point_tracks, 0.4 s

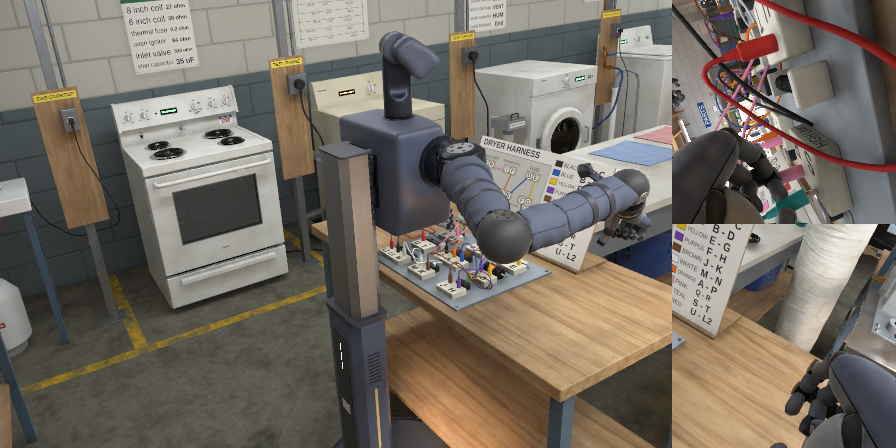R 618 40 1322, -13 78 62, 78 -30 54, 13, tips 17 27 107, 17 67 108, 7 43 74, -10 40 66, -21 40 59. L 419 3 2051, 92 36 14, 2 -40 91, 1, tips 18 -35 106, 19 -56 107, 6 -45 63, -10 -43 55, -22 -42 50. Base. Camera 865, -8 -92 -38
0: (631.1, 198.2, 1.249)
1: (603.7, 243.0, 1.313)
2: (611.4, 238.4, 1.331)
3: (0.017, 0.027, 0.107)
4: (0.017, 0.067, 0.108)
5: (0.007, 0.043, 0.074)
6: (-0.010, 0.040, 0.066)
7: (-0.021, 0.040, 0.059)
10: (423.4, 211.4, 2.034)
11: (453.7, 222.5, 2.060)
12: (454.7, 224.9, 2.042)
13: (0.018, -0.035, 0.106)
14: (0.019, -0.056, 0.107)
15: (0.006, -0.045, 0.063)
16: (-0.010, -0.043, 0.055)
17: (-0.022, -0.042, 0.050)
base: (0.000, 0.000, 0.000)

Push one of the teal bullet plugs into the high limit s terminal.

0: (631.0, 198.2, 1.249)
1: (603.6, 243.0, 1.314)
2: (611.4, 238.4, 1.332)
3: (0.017, 0.027, 0.106)
5: (0.007, 0.044, 0.074)
10: (423.4, 212.5, 2.036)
11: (453.7, 223.6, 2.062)
12: (454.7, 225.9, 2.043)
13: (0.020, -0.047, 0.100)
14: (0.022, -0.043, 0.098)
16: (-0.010, -0.043, 0.056)
17: (-0.021, -0.042, 0.050)
